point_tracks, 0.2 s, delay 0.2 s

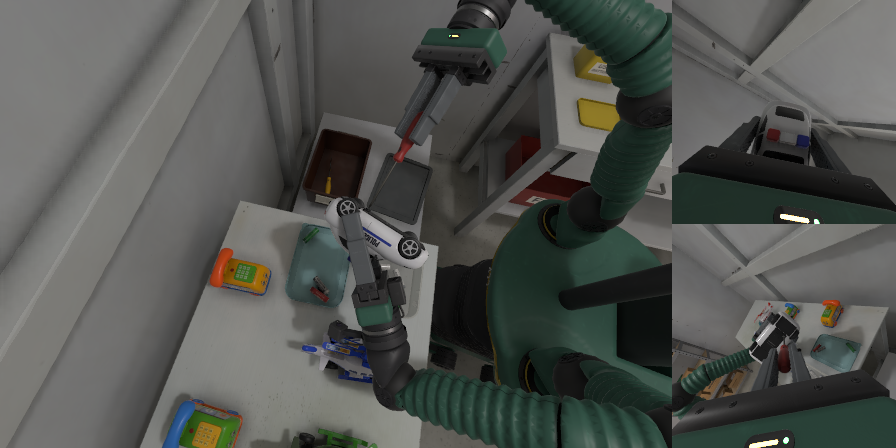R 111 -134 443, -49 85 17, -55 -46 70, 19. L 31 -6 459, -24 -97 -3, -20 8 -98, 79. Base. Camera 734, 5 -39 -92
0: (456.3, 53.5, 0.422)
1: (420.6, 134.9, 0.429)
2: (401.2, 128.3, 0.457)
10: (373.8, 295.1, 0.463)
11: (350.5, 221.4, 0.410)
12: (359.6, 216.8, 0.507)
base: (0.000, 0.000, 0.000)

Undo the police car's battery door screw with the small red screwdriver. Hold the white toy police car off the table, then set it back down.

0: (453.5, 59.4, 0.423)
1: (413.0, 138.9, 0.436)
2: (403.0, 135.3, 0.451)
10: (373.9, 295.1, 0.462)
11: (351.1, 221.1, 0.415)
12: (359.3, 216.9, 0.502)
